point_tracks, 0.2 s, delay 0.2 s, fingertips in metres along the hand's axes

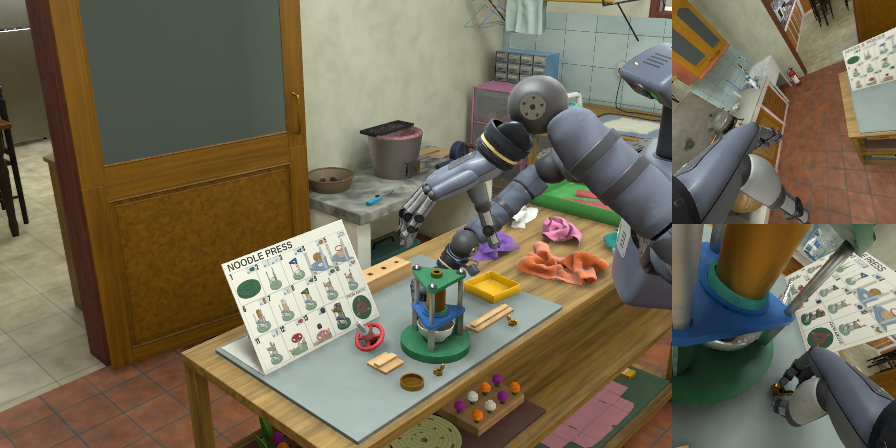R 239 245 1925, -1 92 39, -97 8 -22, 8, tips 15 31 123, 15 64 126, 7 45 63, -10 43 56, -22 42 51. L 162 19 1010, 3 93 37, 97 7 -25, 96, tips 15 12 123, 21 -106 124, 4 -106 125, -13 -107 122, -28 -104 102. Base. Camera 978, -3 -93 -37
0: (426.8, 274.5, 1.878)
1: (428.9, 314.1, 1.928)
2: (419.1, 315.2, 1.922)
3 thumb: (0.015, 0.031, 0.123)
4 index: (0.015, 0.064, 0.126)
5 middle: (0.007, 0.045, 0.063)
6 ring: (-0.010, 0.043, 0.056)
7 little: (-0.022, 0.042, 0.051)
10: (452.4, 154.5, 0.965)
11: (492.1, 239.7, 0.995)
12: (409.1, 233.7, 1.024)
13 thumb: (0.015, 0.012, 0.123)
14 index: (0.021, -0.106, 0.124)
15 middle: (0.004, -0.106, 0.125)
16 ring: (-0.013, -0.107, 0.122)
17 little: (-0.028, -0.104, 0.102)
base: (0.000, 0.000, 0.000)

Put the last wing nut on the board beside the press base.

0: (427.0, 275.0, 1.879)
1: (434.6, 313.9, 1.932)
2: (414.0, 316.2, 1.919)
3 thumb: (0.015, 0.007, 0.123)
4 index: (0.015, 0.077, 0.126)
5 middle: (0.007, 0.044, 0.073)
6 ring: (-0.010, 0.041, 0.062)
7 little: (-0.022, 0.040, 0.056)
10: (452.2, 154.4, 0.965)
11: (491.9, 239.6, 0.995)
12: (408.9, 233.7, 1.024)
